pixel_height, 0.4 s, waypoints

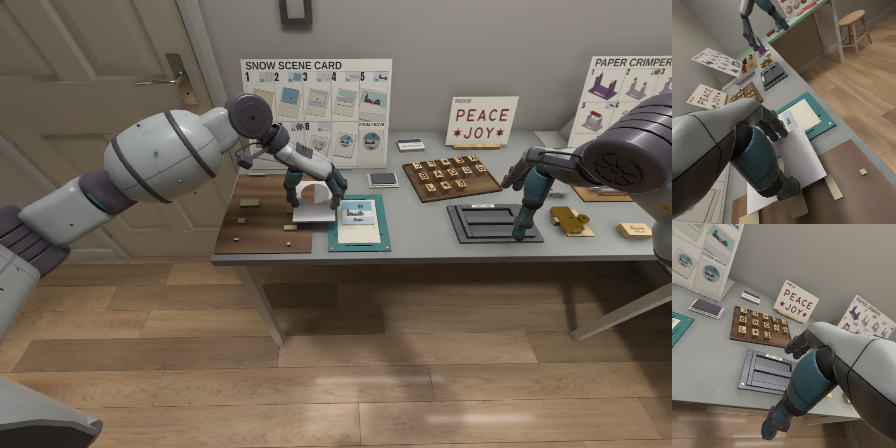R 363 402 380, 0 100 0, 29 0 96, 119, tips 21 -14 152, 30 130 154, 6 130 155. L -54 499 485, 1 100 -1, -100 1 -3, 79, tips 21 -9 153, 34 -106 155, 9 -110 155. Base. Head 17 51. Camera 559, 0 77 64, 100 0 0

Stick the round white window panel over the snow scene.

R515204156500500500500 L350210057500500499485t500496500i500503500m500503500 B500500500
